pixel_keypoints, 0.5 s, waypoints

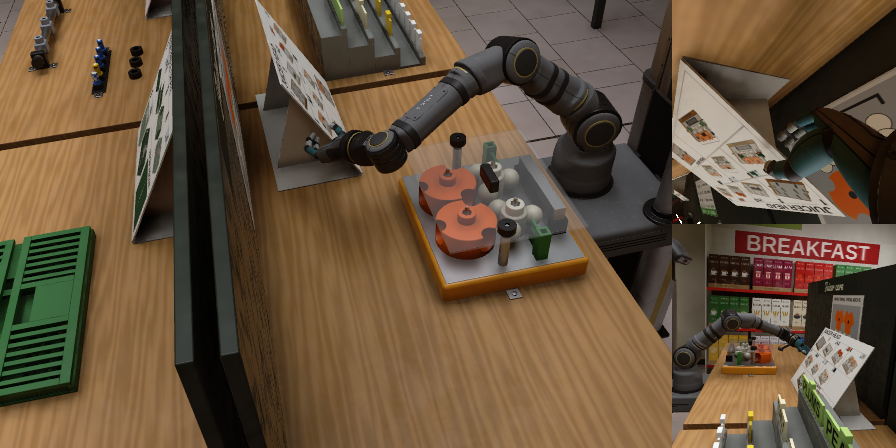R -24 -190 1430, -21 -65 74, -81 54 24, 32, tips 13 17 104, 18 61 105, 4 62 105. Base. Camera 949, -8 -74 -67

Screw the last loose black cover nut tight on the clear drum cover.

R498407507495349507478368506t500500500i500500501m500500500 B500500500
